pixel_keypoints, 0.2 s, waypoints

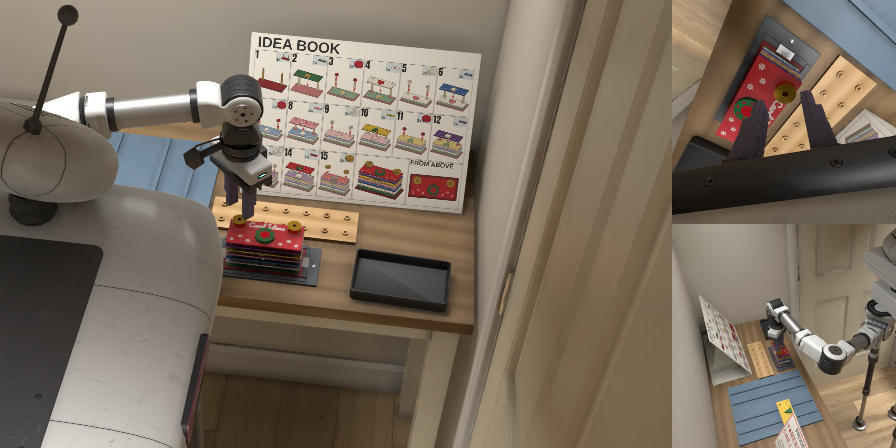R -164 -33 1918, -7 72 69, -66 -55 51, 34. Base. Camera 1434, 7 -72 -69

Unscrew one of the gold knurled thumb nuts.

R405396504412489503395461504 B500500500
